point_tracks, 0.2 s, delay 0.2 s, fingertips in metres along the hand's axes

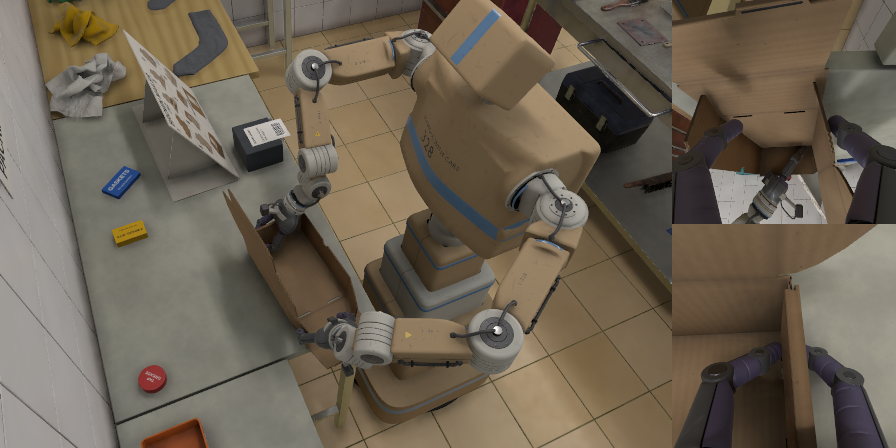R -198 54 1415, -62 65 43, -43 -75 50, 4, tips 0 -8 144, 0 13 147. L -33 227 1252, -31 -1 95, -90 32 -29, 82, tips 0 51 146, 0 -48 147. Base. Camera 1189, 5 -60 -80
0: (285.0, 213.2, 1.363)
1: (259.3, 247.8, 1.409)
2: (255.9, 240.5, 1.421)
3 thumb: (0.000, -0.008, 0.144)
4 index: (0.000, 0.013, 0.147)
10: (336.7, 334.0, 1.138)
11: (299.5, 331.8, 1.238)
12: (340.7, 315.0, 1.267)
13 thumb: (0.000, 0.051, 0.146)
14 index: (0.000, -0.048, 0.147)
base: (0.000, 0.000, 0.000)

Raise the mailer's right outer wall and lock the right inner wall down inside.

0: (285.0, 213.2, 1.363)
1: (259.0, 247.2, 1.410)
2: (256.2, 241.1, 1.420)
3 thumb: (0.000, -0.002, 0.141)
4 index: (0.000, 0.000, 0.141)
10: (335.6, 331.7, 1.142)
11: (300.7, 329.0, 1.243)
12: (337.8, 314.0, 1.269)
13 thumb: (0.000, 0.046, 0.146)
14 index: (0.000, -0.044, 0.147)
